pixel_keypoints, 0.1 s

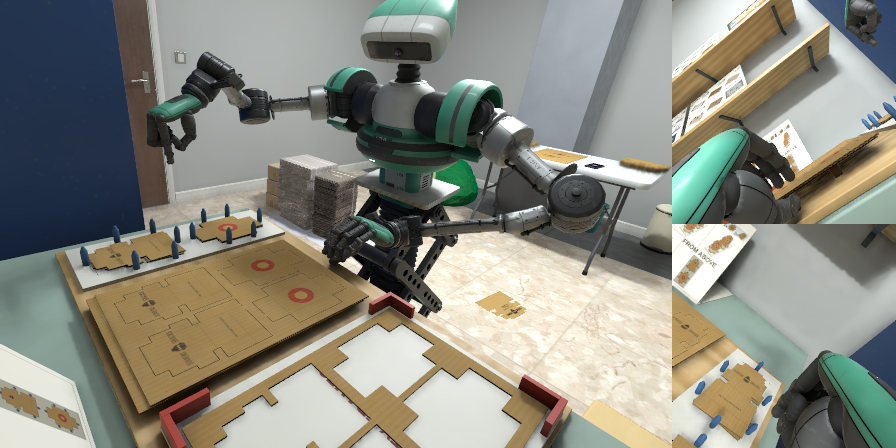R -343 -136 767, -14 96 23, -61 10 -79, 0, tips 21 44 80, 18 48 125, 6 44 75, -10 40 67, -22 39 60. L -8 63 752, -72 63 -30, 33 68 65, 15, tips 15 -32 124, 21 -61 125, 4 -62 125, -13 -62 121, -28 -64 110. Base. Camera 1279, 8 -91 -41

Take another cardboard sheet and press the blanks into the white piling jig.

R337311500t500500500i499500500m500499501r500500500l500501500 L534490500497553503490534498t500500500i500500500m500500500r500500500l500500500 B500500500
